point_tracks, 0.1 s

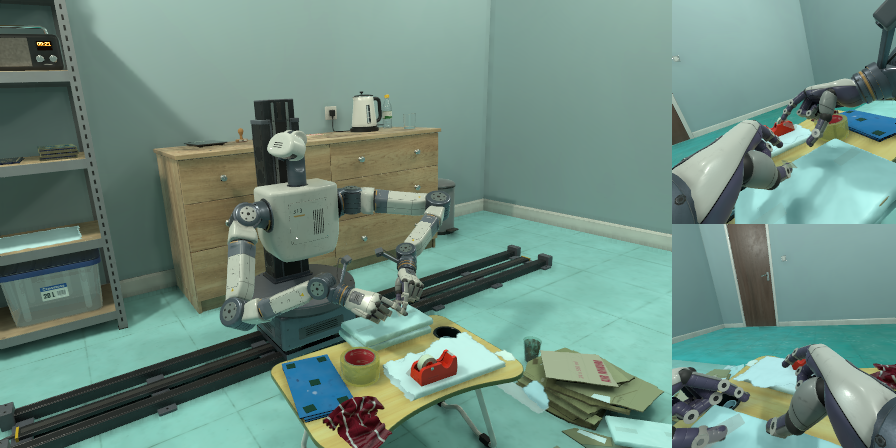R 165 258 1285, 79 53 31, 43 -13 -89, 53, tips 10 1 124, 21 93 125, 6 45 63, -10 43 56, -22 42 51. L 192 255 1375, -30 91 -30, -22 25 94, 10, tips 13 -43 123, 12 -90 127, 6 -45 62, -10 -43 56, -22 -42 51. Base. Camera 978, -5 -96 -27
0: (360.0, 292.8, 1.248)
1: (385.5, 312.2, 1.318)
2: (399.5, 313.5, 1.253)
3: (0.010, 0.001, 0.124)
4: (0.021, 0.093, 0.125)
5: (0.006, 0.045, 0.063)
6: (-0.010, 0.043, 0.056)
7: (-0.022, 0.042, 0.051)
10: (407.3, 269.4, 1.412)
11: (396.0, 306.4, 1.389)
12: (399.4, 305.7, 1.361)
13: (0.013, -0.043, 0.123)
14: (0.012, -0.090, 0.127)
15: (0.006, -0.045, 0.062)
16: (-0.010, -0.043, 0.056)
17: (-0.022, -0.042, 0.051)
base: (0.000, 0.000, 0.000)

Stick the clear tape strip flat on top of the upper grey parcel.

0: (359.9, 292.8, 1.248)
1: (385.5, 312.2, 1.318)
2: (399.6, 313.5, 1.252)
3: (0.009, 0.001, 0.124)
5: (0.006, 0.044, 0.063)
6: (-0.011, 0.042, 0.056)
7: (-0.021, 0.041, 0.051)
10: (412.0, 274.3, 1.404)
11: (394.7, 309.0, 1.385)
12: (398.2, 308.9, 1.356)
14: (0.012, -0.089, 0.127)
